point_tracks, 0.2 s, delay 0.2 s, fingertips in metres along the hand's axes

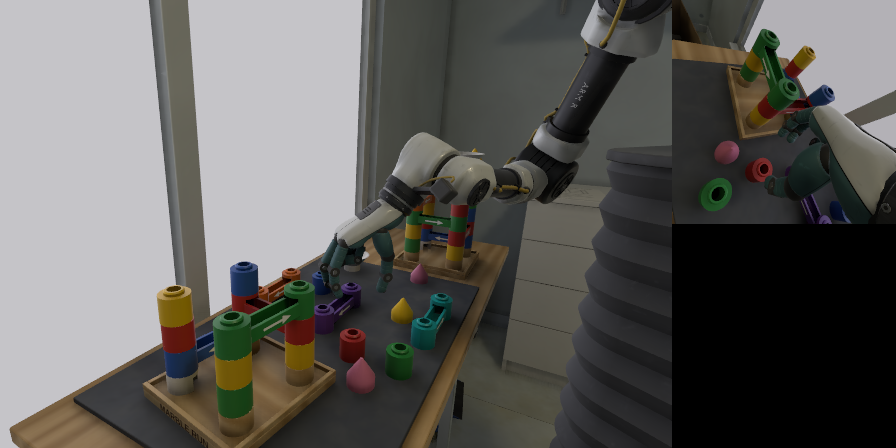R 37 99 620, -2 96 27, -98 3 -19, 56, tips 15 11 124, 24 82 125, 6 83 125, -10 40 66, -21 39 60. Base. Camera 410, 2 -96 -27
0: (361.4, 211.8, 0.587)
1: (381.4, 283.7, 0.627)
2: (334.6, 286.7, 0.612)
3 thumb: (0.015, 0.011, 0.124)
4 index: (0.024, 0.082, 0.125)
5 middle: (0.006, 0.083, 0.125)
6 ring: (-0.010, 0.040, 0.066)
7 little: (-0.021, 0.039, 0.060)
base: (0.000, 0.000, 0.000)

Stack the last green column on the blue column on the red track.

0: (402.9, 249.4, 0.585)
1: (420.0, 319.3, 0.625)
2: (374.0, 323.0, 0.610)
